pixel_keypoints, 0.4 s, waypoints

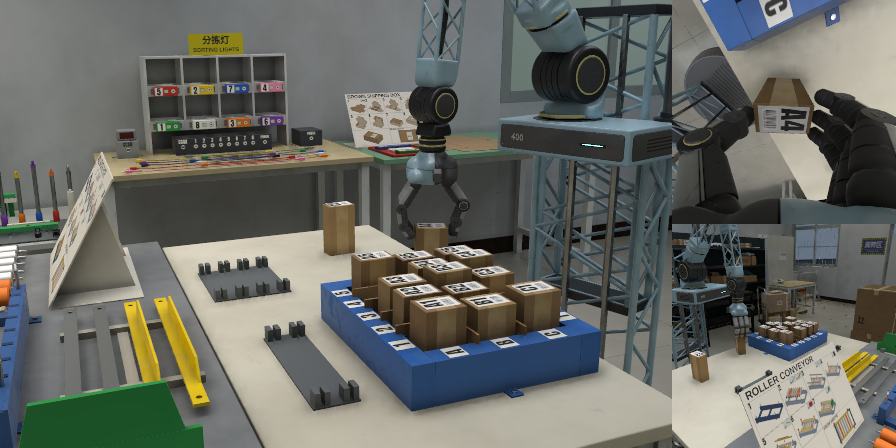R 216 7 1622, 1 97 25, -100 0 6, 76, tips 0 -51 176, 30 48 178, 0 48 178, -30 48 178. Camera 548, -2 -97 -25

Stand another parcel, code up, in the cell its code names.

R594427500610504501577504500t500512499i500493500m500493499r500493499
